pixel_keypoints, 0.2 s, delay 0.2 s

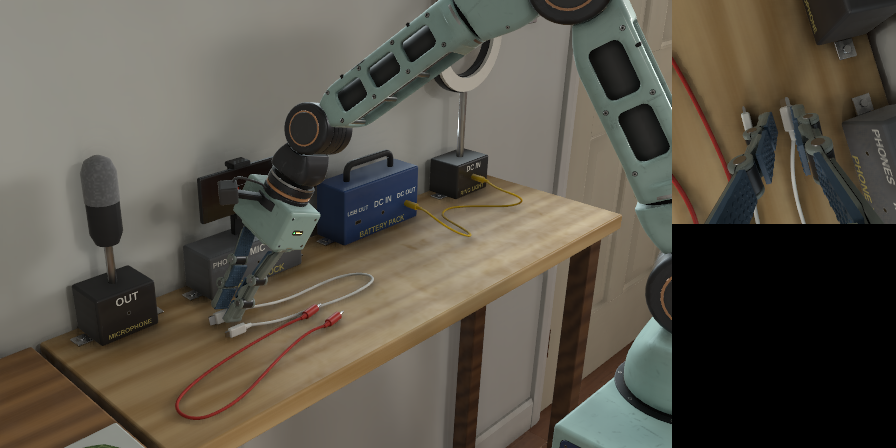R -147 109 1109, -45 82 36, -62 -57 54, 18. Base. Camera 575, -1 -92 -40

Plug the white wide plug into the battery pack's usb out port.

R430519504399632507386608504 B500500500
